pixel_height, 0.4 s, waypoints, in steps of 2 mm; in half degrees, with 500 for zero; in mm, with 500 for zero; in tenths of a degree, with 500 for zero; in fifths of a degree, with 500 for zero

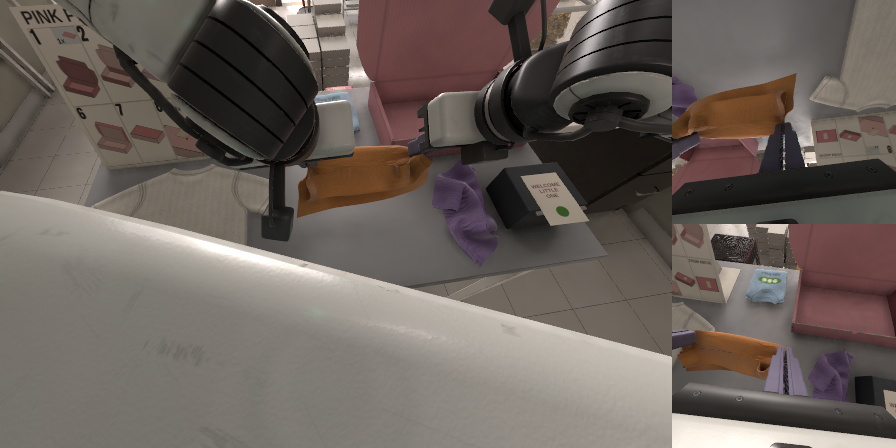R 138 298 302, -17 82 54, 98 8 19, 3. L -46 298 277, 1 82 57, -99 8 -9, 5. Base. Head 15 62. Camera 1264, 0 88 47, 100 0 0

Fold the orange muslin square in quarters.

R412132485531500504503 L305142485531500505502 B500500500
